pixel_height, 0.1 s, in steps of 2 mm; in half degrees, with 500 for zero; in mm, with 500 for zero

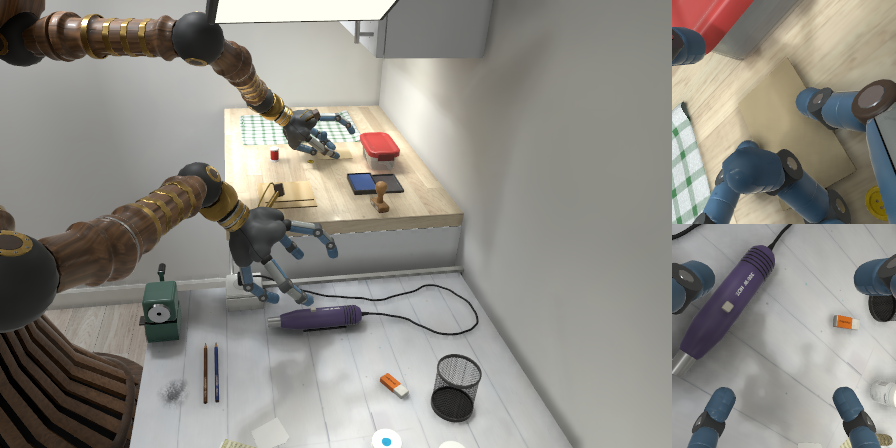R -47 643 880, 65 75 11, 16 0 -99, 137, tips 0 -78 179, 79 0 179, 0 78 179, -78 0 179. L 15 650 1551, 78 61 14, 18 0 -98, 50, tips 0 27 180, 85 0 179, 0 -43 181, 26 0 113. Camera 1582, 2 51 86, 100 -4 0

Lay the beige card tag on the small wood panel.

R300273469500500500501t500500500i500500500m500500500r500500500 L332144476500500500485t500491498i500500500m501506499r500500500
